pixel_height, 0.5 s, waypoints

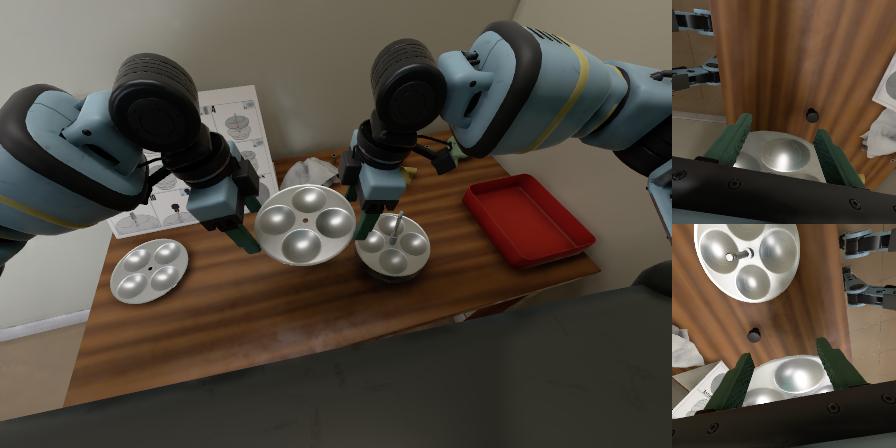R 33 339 273, -19 98 -2, 14 1 -99, 71. L -133 339 249, 18 98 3, -15 0 99, 71. Base. Camera 562, 0 80 60, 100 0 0

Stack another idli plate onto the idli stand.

R383207222499500503498 L292217223501500496499 B500500500
